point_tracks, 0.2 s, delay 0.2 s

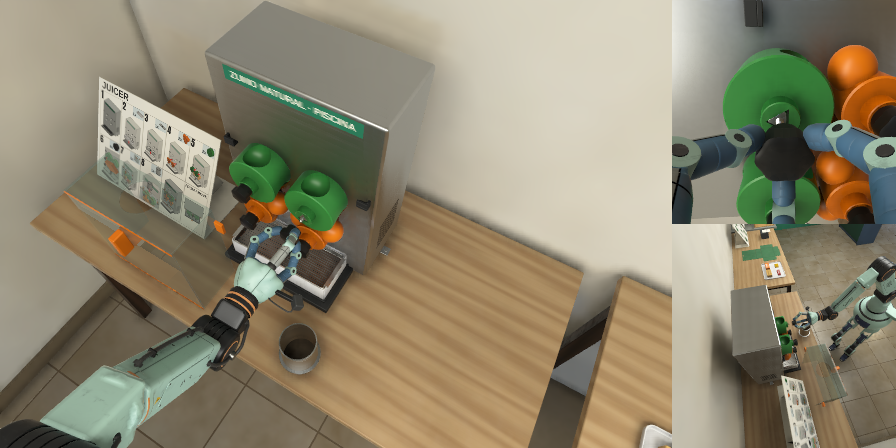R -94 28 912, 47 -70 54, -48 31 82, 33, tips 0 -24 146, 21 12 146, -23 13 146. Base. Camera 1095, 2 -53 -84
0: (254.1, 282.8, 0.848)
1: (293.4, 233.1, 0.890)
2: (283.0, 240.6, 0.934)
3: (0.000, -0.024, 0.146)
4: (0.021, 0.012, 0.146)
5: (-0.023, 0.013, 0.146)
base: (0.000, 0.000, 0.000)

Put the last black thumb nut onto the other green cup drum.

0: (259.7, 273.1, 0.857)
1: (297.2, 225.8, 0.905)
2: (289.8, 231.3, 0.937)
3: (0.000, -0.005, 0.137)
4: (-0.001, 0.000, 0.134)
5: (0.002, -0.002, 0.131)
